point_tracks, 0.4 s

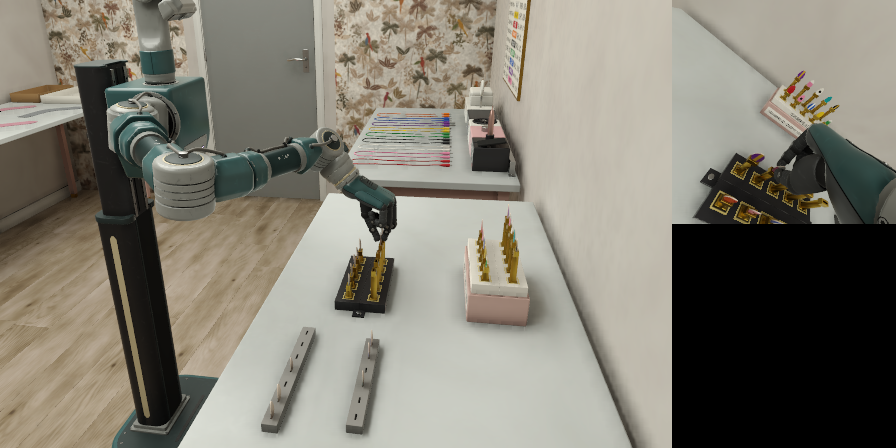R 95 24 1170, 10 93 35, 97 -2 -25, 0, tips 15 40 125, 16 55 126, 7 43 71, -10 41 63, -21 39 57. Base. Camera 579, -2 -92 -39
0: (375.1, 180.0, 1.129)
1: (374.8, 234.1, 1.172)
2: (384.1, 234.0, 1.168)
3: (0.015, 0.040, 0.125)
4: (0.016, 0.055, 0.126)
5: (0.007, 0.043, 0.071)
6: (-0.010, 0.041, 0.063)
7: (-0.021, 0.039, 0.057)
base: (0.000, 0.000, 0.000)

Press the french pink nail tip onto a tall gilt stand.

0: (375.1, 178.4, 1.127)
1: (374.8, 232.7, 1.171)
2: (384.1, 232.5, 1.166)
3: (0.015, 0.037, 0.125)
4: (0.016, 0.058, 0.126)
6: (-0.010, 0.041, 0.064)
7: (-0.021, 0.039, 0.058)
